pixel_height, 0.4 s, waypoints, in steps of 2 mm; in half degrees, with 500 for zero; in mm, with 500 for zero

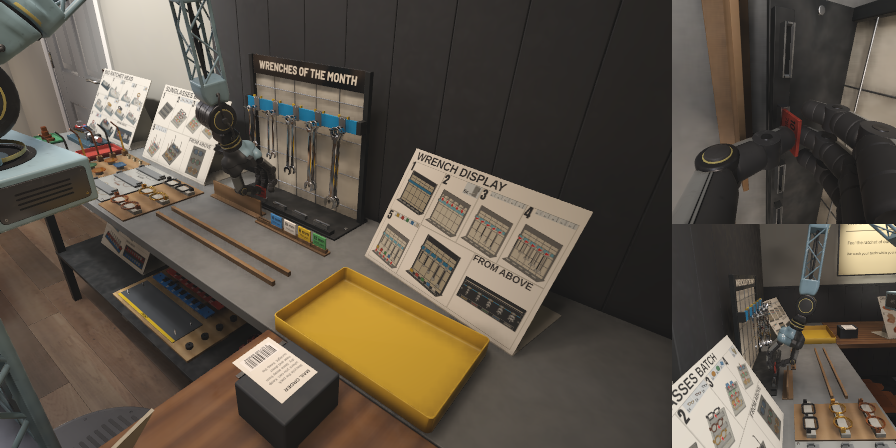R -228 528 1169, 27 90 34, 58 -43 69, 0, tips 0 0 169, 30 27 179, 0 22 179, -30 27 179. Camera 1437, 1 48 88, 100 -3 0

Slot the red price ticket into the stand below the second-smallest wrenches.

R256189454500500500517t500484507i500500500m500504500r500500500
